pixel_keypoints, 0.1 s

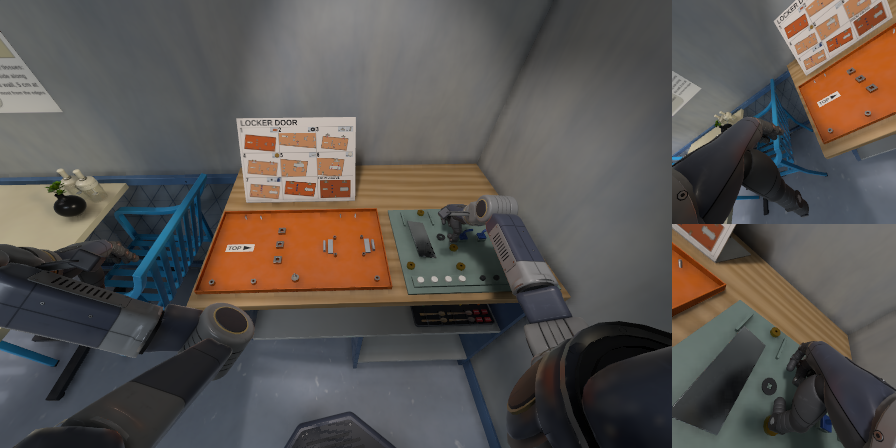R 356 24 827, 0 68 73, -2 -73 68, 26, tips 16 18 107, 16 76 107, 6 44 74, -10 40 67, -21 39 60. L -424 114 502, 0 69 73, 19 71 -67, 96, tips 15 12 123, 21 -106 124, 4 -106 125, -13 -107 122, -28 -104 102. Base. Camera 666, 0 -68 -73

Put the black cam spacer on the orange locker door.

R619472508608519511605506503t500502499i500498500m500500499r500500500l500500499 B500500500
